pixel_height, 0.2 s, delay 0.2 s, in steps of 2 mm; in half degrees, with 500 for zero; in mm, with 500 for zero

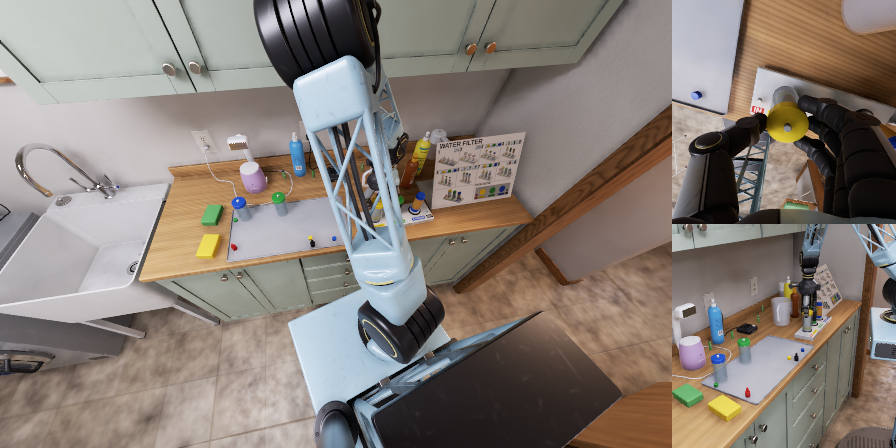R 170 691 607, 1 100 1, 90 -1 44, 50, tips 0 -33 175, 30 26 176, 0 40 179, -30 26 176. Camera 1732, 0 81 58, 100 0 0

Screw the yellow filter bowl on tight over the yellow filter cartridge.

R376200521500592501485t500513496i500496498m500479496r500497499
